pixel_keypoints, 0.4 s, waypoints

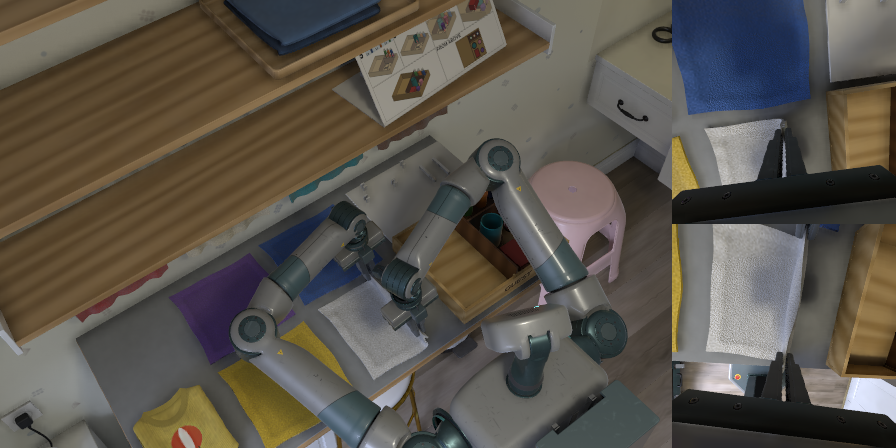R 199 255 1733, 23 53 81, 79 -59 16, 6. L 86 128 1848, 23 53 82, 79 -59 16, 6. Base. Camera 1588, -8 -62 -78

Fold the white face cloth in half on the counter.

R554639490561673491571660491 L505553490523576491513589492 B500500500
